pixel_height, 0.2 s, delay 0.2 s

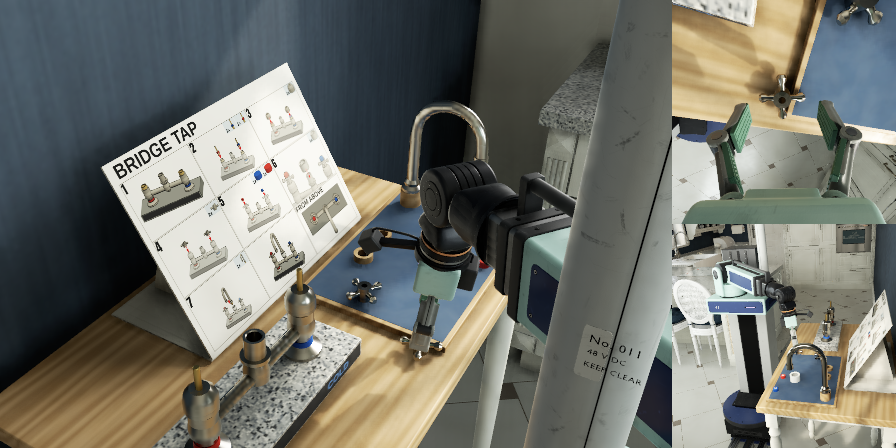R 122 663 764, -9 98 16, 24 -14 96, 71. Camera 724, 0 55 83, 100 0 0

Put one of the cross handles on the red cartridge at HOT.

R422326048
